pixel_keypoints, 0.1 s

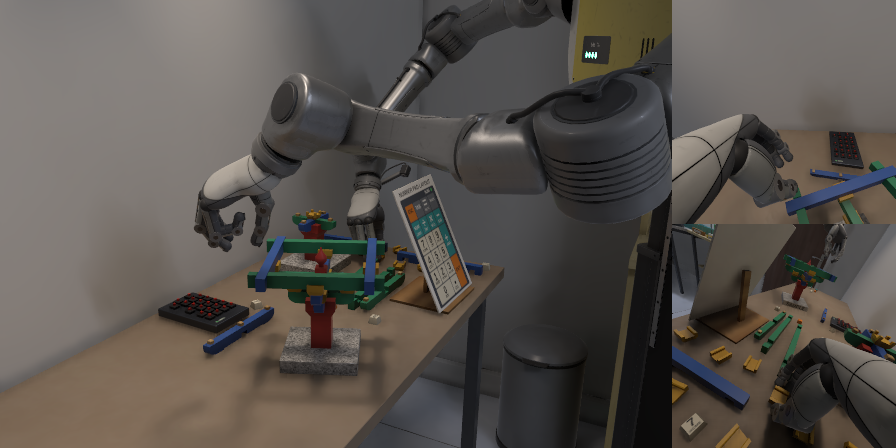R 93 66 1463, 22 96 19, -42 27 -87, 21, tips 15 30 134, 26 68 135, 7 67 135, -11 43 70. L -134 18 907, 4 77 63, 100 -4 -1, 25, tips 15 -30 134, 26 -71 136, 7 -72 136, -11 -43 71. Base. Camera 1288, 0 -96 -29

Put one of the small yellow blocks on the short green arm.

R528466500542539495537544505t501514496i499495498m500494497r500500498 L393413500423517500387519500t500501500i500500500m500500500r500500500 B500500500
